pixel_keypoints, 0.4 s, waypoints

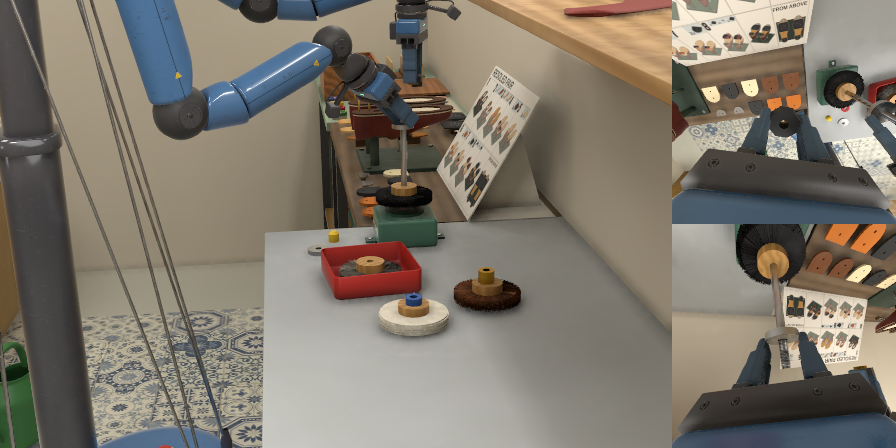R 135 -212 1972, 64 54 55, -50 -25 83, 40. L 164 -318 2124, 3 95 32, -28 31 -91, 38. Base. Camera 682, -4 -95 -32

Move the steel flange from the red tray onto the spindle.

R530337512574395513560387509 L574193500573281502578275498 B500500500
